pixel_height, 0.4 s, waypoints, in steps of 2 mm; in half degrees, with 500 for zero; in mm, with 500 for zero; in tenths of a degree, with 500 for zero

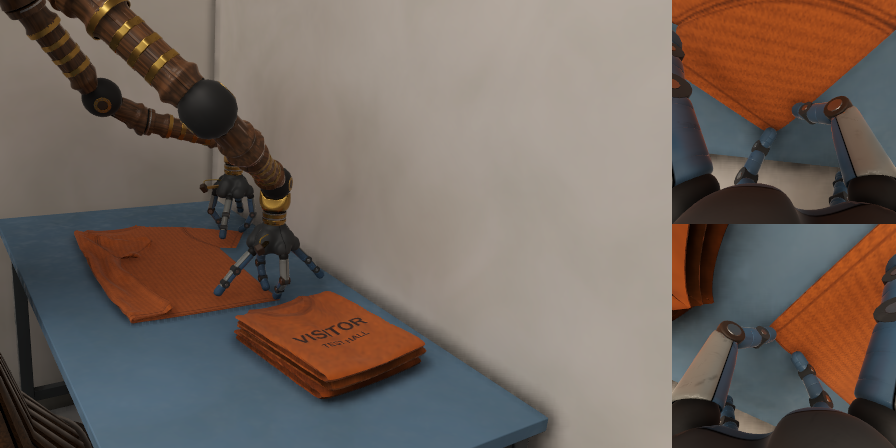R -117 670 1568, 0 100 1, -54 0 84, 38, tips 0 -29 179, 145 0 158, 0 29 179, -145 0 158. L -292 670 2058, 0 100 0, -100 0 5, 39, tips 0 29 178, 145 0 158, 0 -29 178, -146 0 157. Base. Camera 1489, 2 30 96, 100 -7 0

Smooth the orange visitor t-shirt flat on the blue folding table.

R270288408500500500488t500507500i500500500m500493500r500500500 L230226408500500500488t500493500i500500500m500506500r500500500 B500500500
